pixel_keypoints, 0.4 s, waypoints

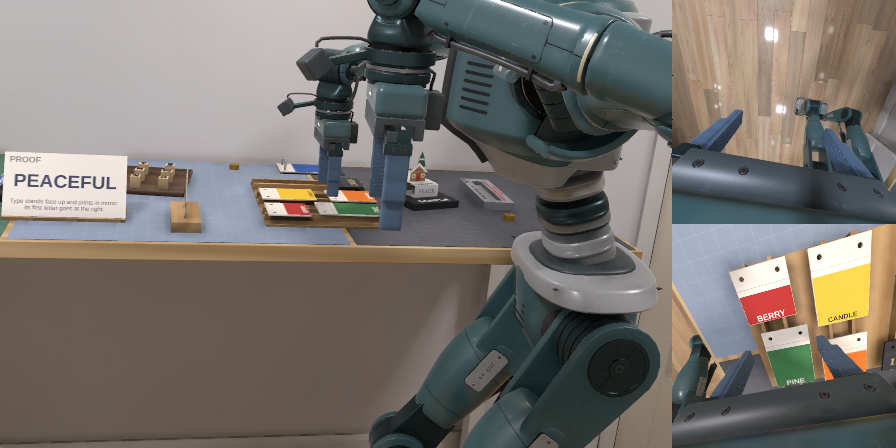R -14 -75 1554, -7 96 28, -17 -29 94, 87. L 49 -24 862, -8 95 29, -4 -29 96, 110. Base. Camera 1264, 8 -95 -29

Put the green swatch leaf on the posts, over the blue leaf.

R494373510493481510486457510 B500500500
